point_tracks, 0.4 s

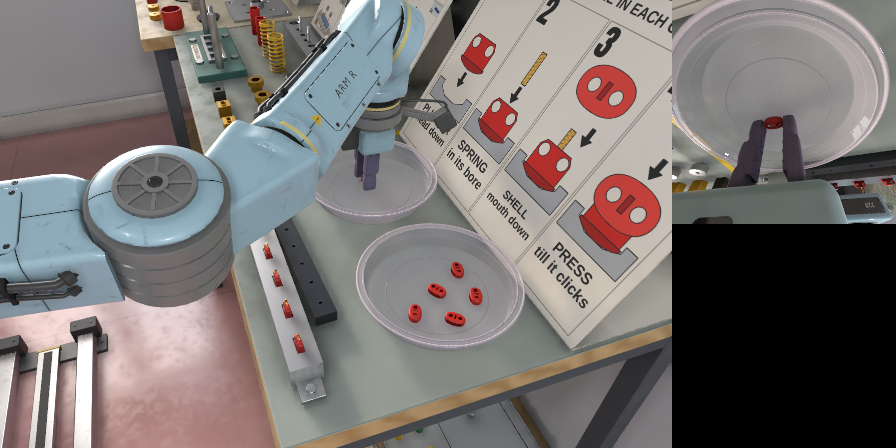R 42 -61 708, -2 76 65, 32 62 -72, 21. Base. Camera 445, -2 -75 -66
0: (373.0, 94.4, 0.631)
1: (361.4, 169.0, 0.723)
2: (372.4, 186.1, 0.694)
base: (0.000, 0.000, 0.000)

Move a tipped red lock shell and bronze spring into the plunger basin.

0: (342.3, 106.7, 0.626)
1: (360.0, 173.3, 0.723)
2: (369.7, 188.7, 0.697)
